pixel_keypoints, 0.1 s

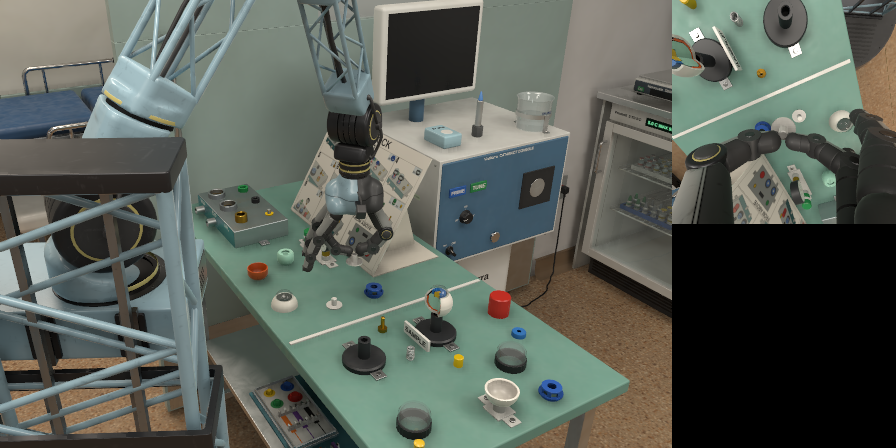R 36 60 1335, 0 89 45, -100 3 -5, 4, tips 0 -16 158, 30 94 177, 0 12 160, -30 94 177. Base. Camera 790, 0 -89 -45

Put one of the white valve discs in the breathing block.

R496445537500522535492523536t500508496i500500500m500488493r500500500 B500500500
